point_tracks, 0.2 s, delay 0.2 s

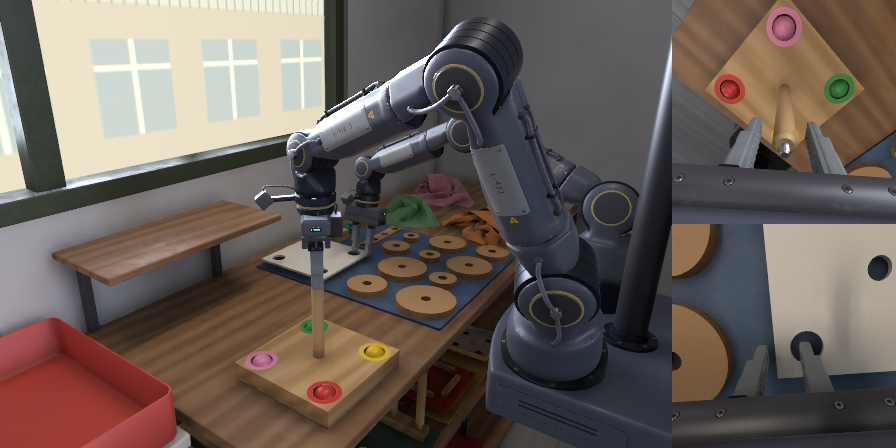R 72 66 1428, -10 98 20, -80 -20 56, 32. L -33 91 899, 1 94 33, -3 -33 94, 45. Base. Camera 591, 0 -94 -34
0: (365.3, 204.6, 1.404)
1: (368.4, 248.7, 1.413)
2: (353.1, 244.6, 1.443)
10: (314.8, 209.8, 0.859)
11: (316.5, 266.8, 0.929)
12: (316.4, 282.6, 0.868)
base: (0.000, 0.000, 0.000)

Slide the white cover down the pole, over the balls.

0: (365.4, 210.0, 1.410)
1: (363.6, 252.6, 1.428)
2: (357.8, 251.0, 1.439)
10: (306.7, 170.0, 0.832)
11: (307.9, 231.3, 0.905)
12: (309.3, 246.0, 0.839)
